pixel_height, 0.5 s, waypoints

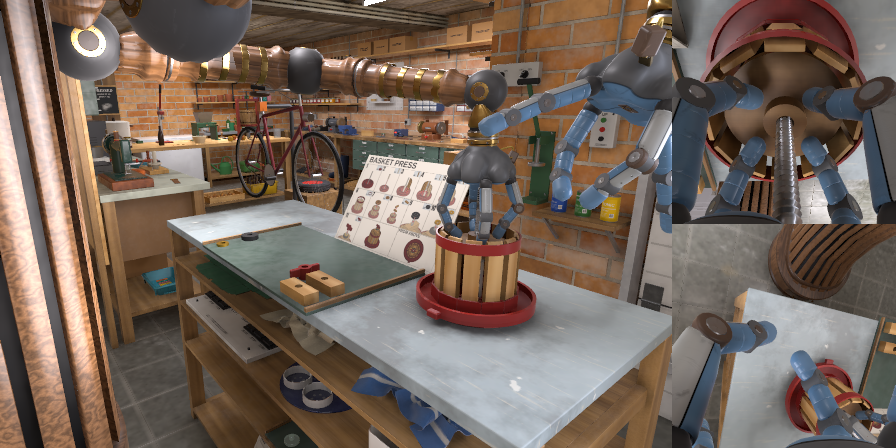R 297 111 539, -45 89 -7, -14 1 99, 27, tips 0 -24 179, 146 0 158, 0 23 179, -146 0 157. L 296 269 899, 2 100 0, 99 -2 -14, 60, tips 0 38 178, 40 0 178, 0 -42 178, -40 0 178. Base. Camera 439, 0 27 96, 100 2 0

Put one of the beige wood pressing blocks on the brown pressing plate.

R577189328500500500499t500501501i499500500m500500500r500500500 L478172293500500500498t500502501i499500501m500503501r501500501 B500500500
